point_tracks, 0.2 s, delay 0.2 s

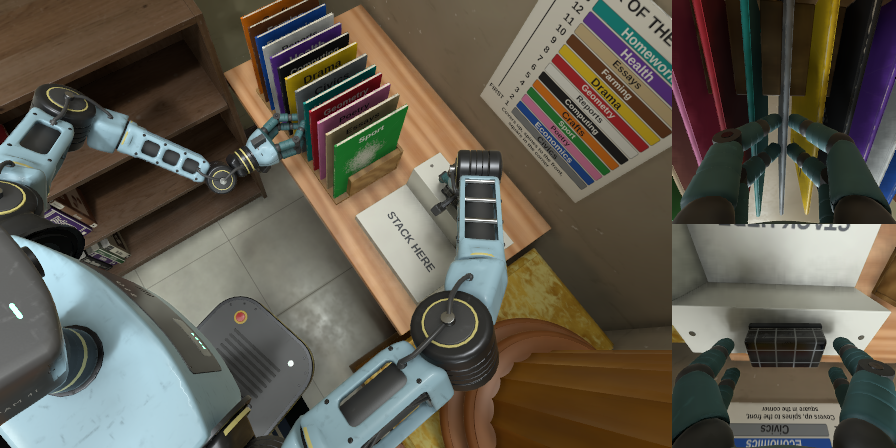R 286 -65 869, 24 11 96, -59 -78 23, 103, tips 19 -60 131, 19 59 131, -19 59 131, -19 -59 131. L -86 -231 940, 79 -57 21, -61 -75 26, 5, tips 19 11 131, 19 -10 131, -19 -11 132, -19 10 131. Base. Camera 1724, 3 -31 -95
0: (471.0, 181.9, 0.753)
1: (485.1, 215.0, 0.855)
2: (447.7, 172.2, 0.883)
3: (0.019, -0.060, 0.131)
4: (0.019, 0.059, 0.131)
5: (-0.019, 0.059, 0.131)
6: (-0.019, -0.059, 0.131)
10: (256.0, 152.3, 0.915)
11: (295.4, 121.5, 0.943)
12: (301.6, 128.7, 0.937)
13: (0.019, 0.011, 0.131)
14: (0.019, -0.010, 0.131)
15: (-0.019, -0.011, 0.132)
16: (-0.019, 0.010, 0.131)
base: (0.000, 0.000, 0.000)

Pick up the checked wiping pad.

0: (466.9, 186.5, 0.775)
1: (481.4, 218.2, 0.877)
2: (444.9, 176.2, 0.905)
4: (0.019, 0.060, 0.131)
5: (-0.019, 0.060, 0.131)
6: (-0.019, -0.060, 0.131)
10: (257.4, 151.6, 0.915)
11: (297.3, 121.4, 0.943)
12: (302.4, 127.4, 0.937)
13: (0.019, -0.003, 0.125)
14: (0.019, 0.010, 0.121)
15: (-0.019, 0.011, 0.120)
16: (-0.019, -0.010, 0.120)
